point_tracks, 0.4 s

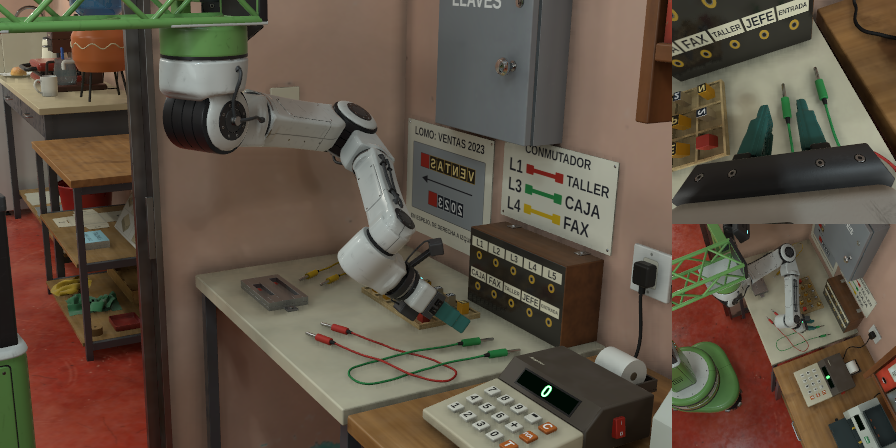R 216 172 1620, 75 52 41, 32 26 -91, 32. Base. Camera 664, 0 -96 -27
0: (407.3, 285.6, 1.571)
1: (448.3, 313.1, 1.644)
2: (461.1, 323.5, 1.597)
base: (0.000, 0.000, 0.000)

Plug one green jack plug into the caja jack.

0: (420.0, 301.6, 1.589)
1: (460.1, 328.2, 1.662)
2: (473.0, 338.9, 1.614)
